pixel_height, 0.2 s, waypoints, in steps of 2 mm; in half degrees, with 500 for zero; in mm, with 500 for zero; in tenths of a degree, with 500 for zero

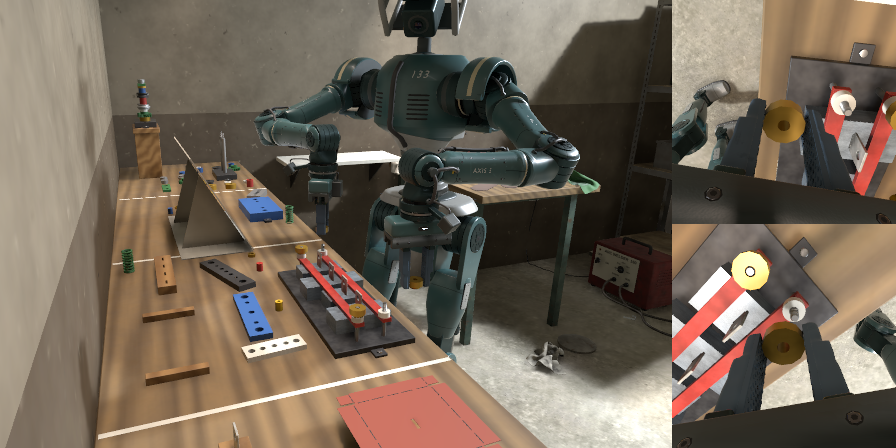R -29 369 1149, 0 100 -2, 14 2 99, 29. L 148 376 860, 1 100 1, -97 1 -24, 29. Base. Camera 1344, 0 30 95, 100 -1 0

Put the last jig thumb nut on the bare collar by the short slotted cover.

R322226487500500500471 L411278485500496500471 B500500500
